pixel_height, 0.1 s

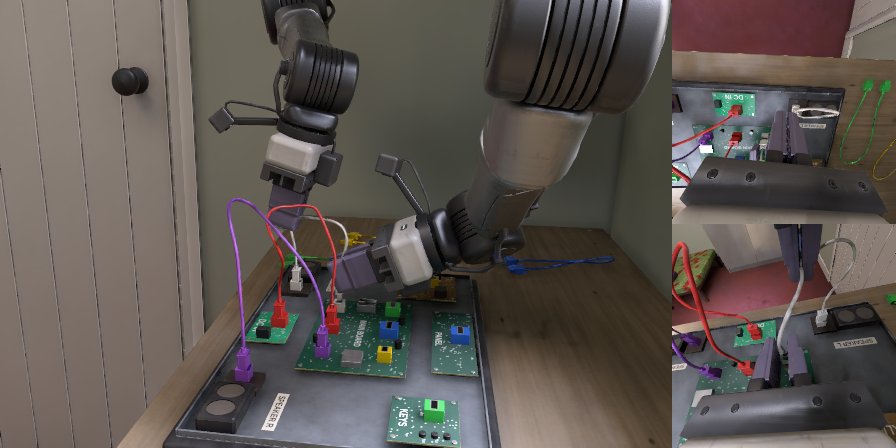R 11 264 721, -91 39 14, 16 0 99, 13. L -61 209 765, -25 96 7, 28 0 96, 1. Base. Camera 344, 0 27 96, 100 -1 0

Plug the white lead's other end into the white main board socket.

R342275075500500500487 L284215136500500500499
